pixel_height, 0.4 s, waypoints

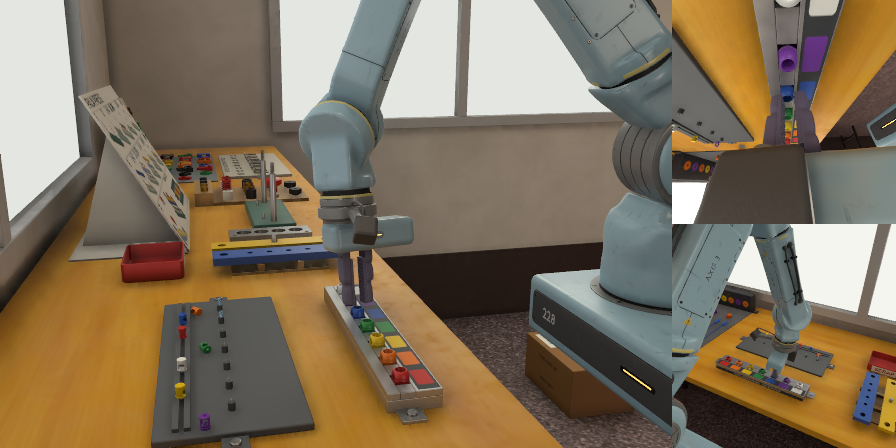R 18 275 754, 6 99 -15, 92 0 39, 11. Base. Camera 321, 0 24 97, 100 1 0

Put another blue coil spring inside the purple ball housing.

R232284055500522500500 B500500500
